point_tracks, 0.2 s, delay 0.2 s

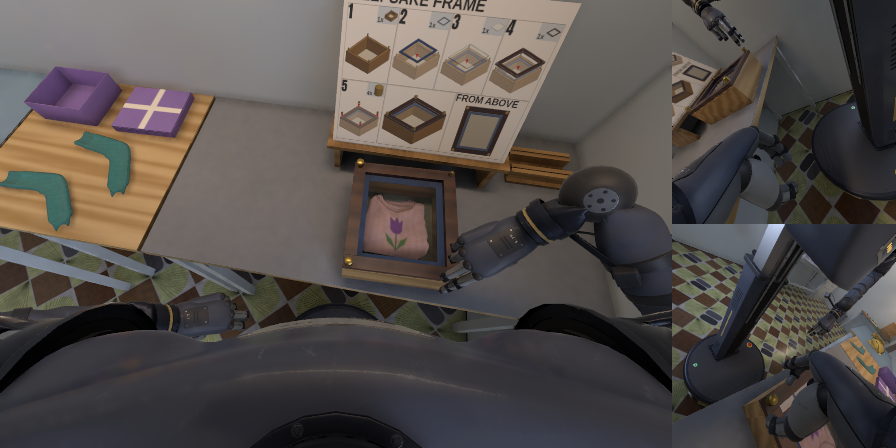R 244 90 502, -1 38 92, -90 39 -18, 62, tips 15 14 124, 24 102 125, 6 78 125, -10 40 66, -21 39 60. L -236 224 589, 0 41 91, -97 23 -10, 28, tips 15 -25 125, 23 -68 126, 6 -69 126, -10 -40 66, -21 -39 60. Base. Head 0 66. Camera 1418, 0 -41 -91
0: (503.5, 253.2, 0.392)
1: (482.9, 262.0, 0.510)
2: (447.4, 280.5, 0.495)
3: (0.015, 0.014, 0.124)
4: (0.024, 0.102, 0.125)
5: (0.006, 0.078, 0.125)
6: (-0.010, 0.040, 0.066)
7: (-0.021, 0.039, 0.060)
10: (203.2, 321.1, 0.480)
11: (216.7, 328.1, 0.587)
12: (238.7, 322.1, 0.592)
13: (0.015, -0.025, 0.125)
14: (0.023, -0.068, 0.126)
15: (0.006, -0.069, 0.126)
16: (-0.010, -0.040, 0.066)
17: (-0.021, -0.039, 0.060)
base: (0.000, 0.000, 0.000)
head: (-0.001, 1.151)

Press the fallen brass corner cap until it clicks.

0: (499.3, 252.8, 0.398)
1: (479.4, 263.9, 0.514)
2: (447.3, 280.2, 0.502)
3: (0.015, 0.017, 0.124)
4: (0.024, 0.104, 0.125)
5: (0.006, 0.070, 0.125)
7: (-0.021, 0.039, 0.059)
10: (203.2, 321.5, 0.480)
11: (216.7, 328.5, 0.587)
12: (238.7, 322.5, 0.592)
17: (-0.022, -0.039, 0.059)
head: (0.001, 1.150)
